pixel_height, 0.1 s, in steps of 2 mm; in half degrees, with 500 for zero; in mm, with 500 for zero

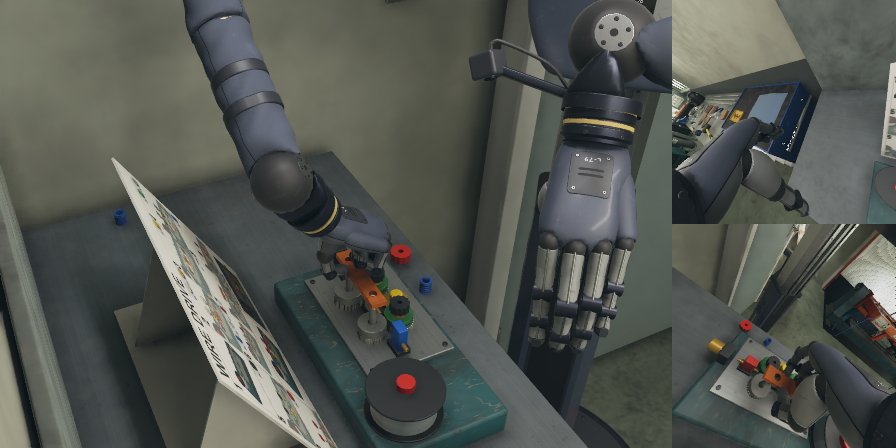R 28 742 828, 0 100 0, 91 0 41, 9, tips 18 30 106, 19 63 108, 6 45 63, -10 43 56, -22 42 51. L 194 500 539, 0 100 0, 26 0 97, 96, tips 15 12 123, 21 -106 124, 4 -106 125, -13 -107 122, -28 -104 102. Camera 1739, 0 62 78, 100 0 0

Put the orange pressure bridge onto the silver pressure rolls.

R353276496500500500491t501506497i500492497m500499500r500500501l501500500 L548288619
